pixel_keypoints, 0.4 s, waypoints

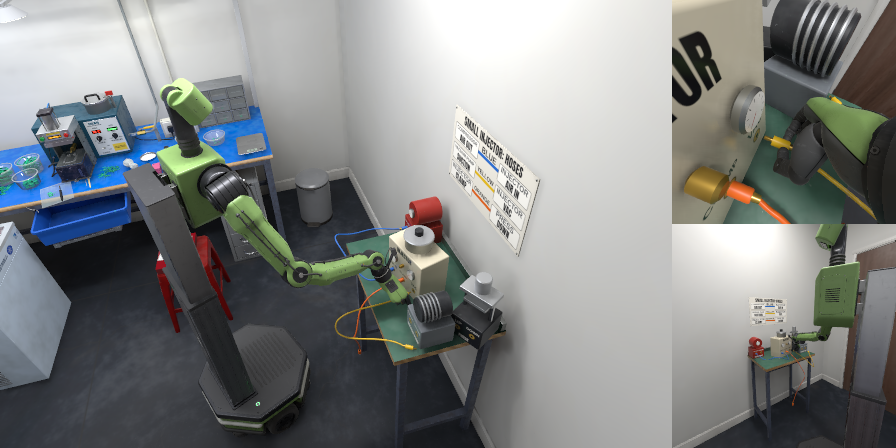R 257 279 1639, 34 47 82, 47 67 -58, 2, tips 18 34 107, 19 56 107, 6 45 63, -10 43 56. Base. Camera 2131, -7 -76 -65

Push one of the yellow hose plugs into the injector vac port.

R560592502567606500568610504t503524484i505479486m500500500r500500499 B500500500
